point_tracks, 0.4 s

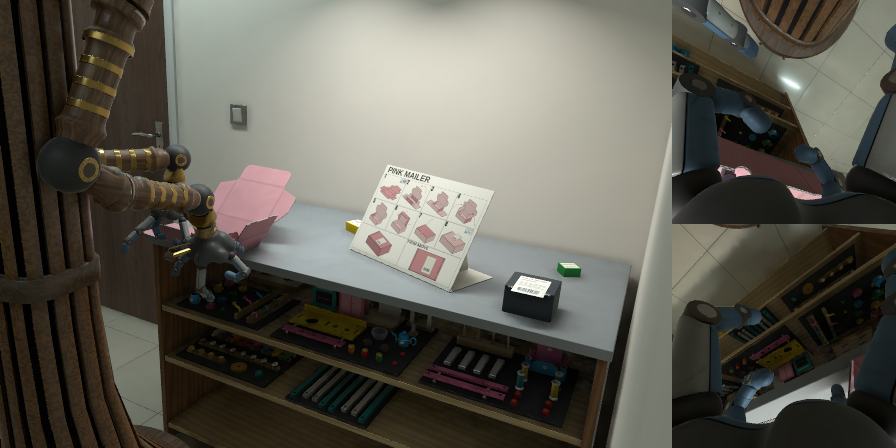R -327 167 1643, 8 81 58, 31 -57 76, 175, tips 0 -56 177, 140 0 160, 0 138 162, -34 0 132. L -503 83 1755, -14 97 19, -68 5 -73, 195, tips 0 141 158, 34 0 132, 2 -141 160, -34 0 132. Base. Camera 1447, 4 -96 -29
0: (210.2, 248.9, 1.573)
1: (202.2, 305.8, 1.569)
2: (234.2, 260.9, 1.717)
3: (0.000, -0.056, 0.177)
4: (0.140, 0.000, 0.160)
5: (0.000, 0.138, 0.162)
6: (-0.034, 0.000, 0.132)
10: (171.2, 211.6, 1.732)
11: (134.6, 253.6, 1.676)
12: (198.4, 247.7, 1.833)
13: (0.000, 0.141, 0.158)
14: (0.034, 0.000, 0.132)
15: (0.002, -0.141, 0.160)
16: (-0.034, 0.000, 0.132)
base: (0.000, 0.000, 0.000)

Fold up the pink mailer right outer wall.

0: (240.2, 226.8, 1.600)
1: (243.2, 283.2, 1.569)
2: (242.1, 247.0, 1.741)
4: (0.140, 0.000, 0.161)
5: (0.000, 0.143, 0.158)
10: (174.3, 216.3, 1.742)
11: (133.7, 253.7, 1.673)
12: (196.7, 256.2, 1.834)
13: (0.000, 0.142, 0.158)
15: (-0.002, -0.131, 0.167)
16: (-0.035, 0.000, 0.132)
